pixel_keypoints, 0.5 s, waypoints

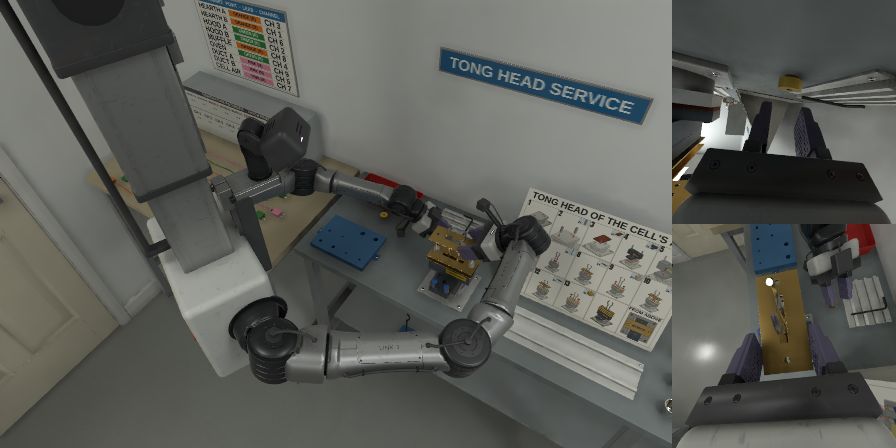R 349 53 1265, -57 14 81, 57 -64 51, 58. L 337 29 1506, 79 57 23, 34 -72 61, 31. Base. Camera 1215, -8 -67 -74

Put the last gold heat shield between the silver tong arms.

R669534519625553520636527516 L578479500 B500500500
